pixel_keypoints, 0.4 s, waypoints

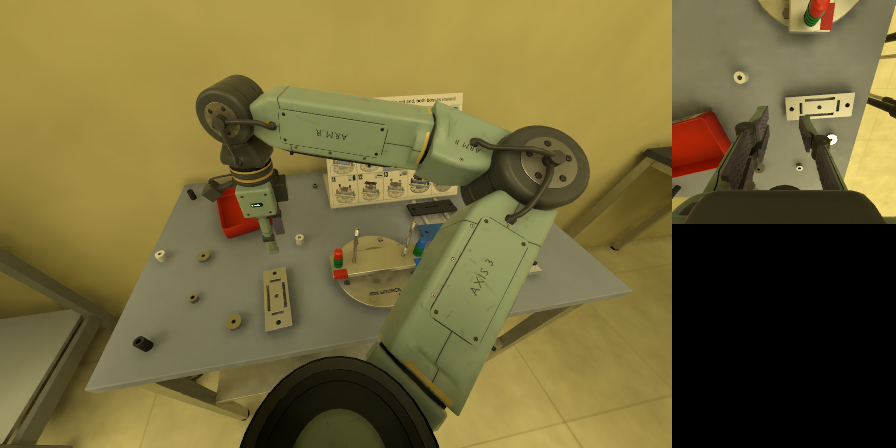R -130 26 473, 0 71 71, 17 70 -70, 39. Base. Head 2 45. Camera 1329, 0 -70 -71

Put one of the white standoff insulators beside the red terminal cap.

R344452566373503553368533558 B500500500
